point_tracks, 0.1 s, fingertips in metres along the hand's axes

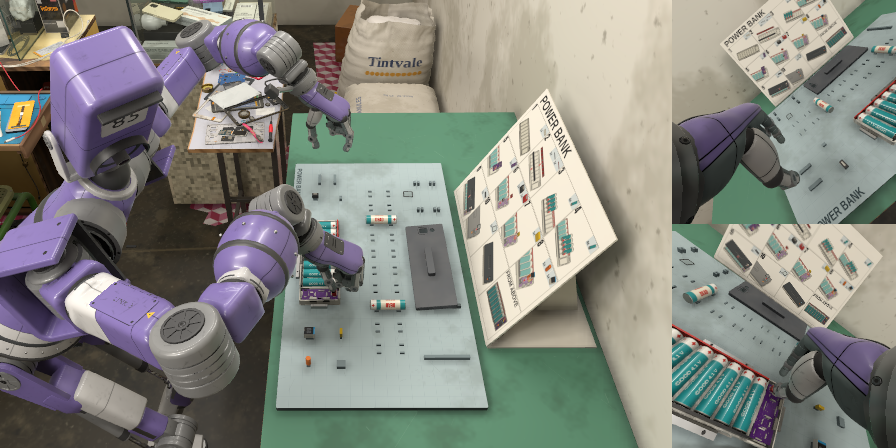R 10 112 1155, 0 73 69, 100 2 -2, 5, tips 15 32 124, 15 61 126, 6 43 74, -10 40 66. L -11 -170 1355, 1 74 68, -98 -12 14, 32, tips 15 -14 124, 15 -80 125, 6 -43 74, -10 -40 66. Base. Camera 911, -1 -73 -68
0: (340.8, 237.3, 1.073)
1: (333.5, 283.8, 1.156)
2: (347.1, 284.2, 1.155)
3 thumb: (0.015, 0.032, 0.124)
4 index: (0.015, 0.061, 0.126)
5 middle: (0.006, 0.043, 0.074)
6 ring: (-0.010, 0.040, 0.066)
10: (329.3, 95.0, 1.274)
11: (318.2, 142.6, 1.359)
12: (342.0, 145.0, 1.351)
13 thumb: (0.015, -0.014, 0.124)
14 index: (0.015, -0.080, 0.125)
15 middle: (0.006, -0.043, 0.074)
16 ring: (-0.010, -0.040, 0.066)
base: (0.000, 0.000, 0.000)

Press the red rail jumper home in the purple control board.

0: (341.1, 232.7, 1.065)
1: (334.2, 280.1, 1.147)
2: (347.7, 280.4, 1.147)
3 thumb: (0.016, 0.033, 0.124)
10: (329.9, 95.2, 1.274)
11: (318.8, 142.7, 1.359)
12: (342.5, 145.2, 1.351)
13 thumb: (0.015, -0.014, 0.125)
14 index: (0.015, -0.079, 0.125)
15 middle: (0.006, -0.043, 0.073)
